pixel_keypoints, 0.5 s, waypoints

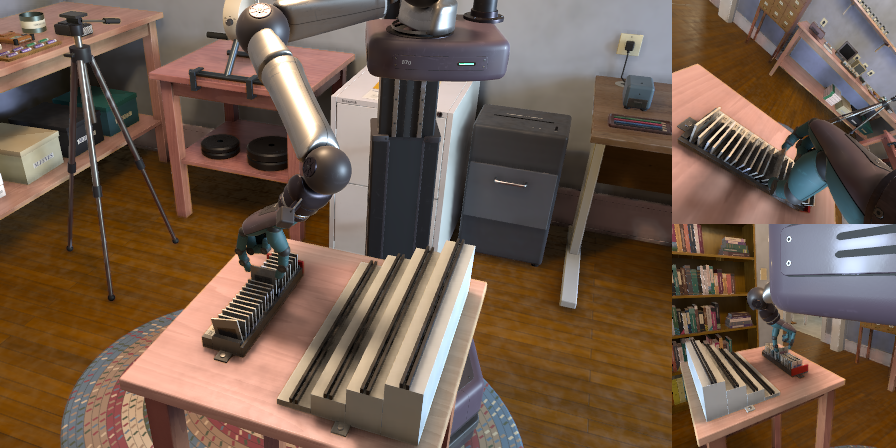R -128 79 1127, -2 86 51, -94 -19 29, 29, tips 15 16 124, 15 77 125, 7 44 65, -10 42 58, -21 40 53. Base. Camera 720, 2 -86 -51

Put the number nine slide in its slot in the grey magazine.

R424488507435577509419572505t500507499i500494499m500500500r500500500l500500500
